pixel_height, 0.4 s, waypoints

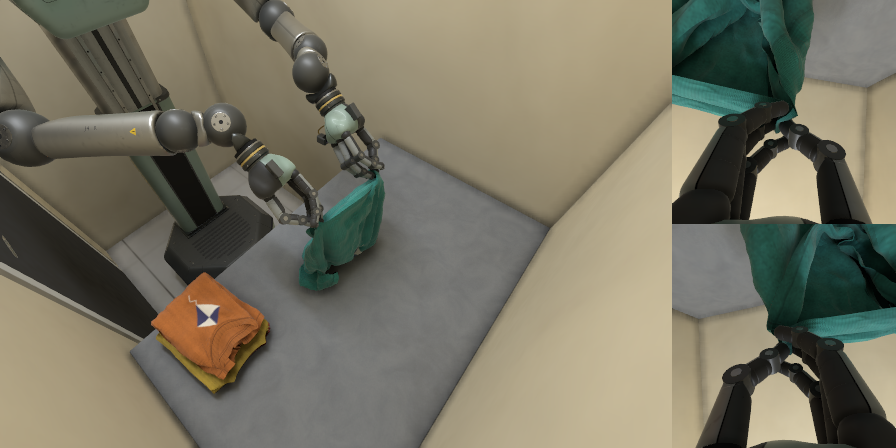R -58 510 365, 64 60 -48, 67 -13 73, 0, tips 0 -2 143, 23 -1 144, 0 13 150, -23 -6 144. L 70 503 497, 55 59 -59, 67 11 73, 0, tips 0 4 144, 23 -4 145, 0 -14 149, -23 4 144. Base. Camera 785, -1 82 57, 100 2 0

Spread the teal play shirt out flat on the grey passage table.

R317229260501500501500t500510495i500500500m500482493r500500499 L377176267500500501500t500490495i500501500m500516494r500499500 B500500500
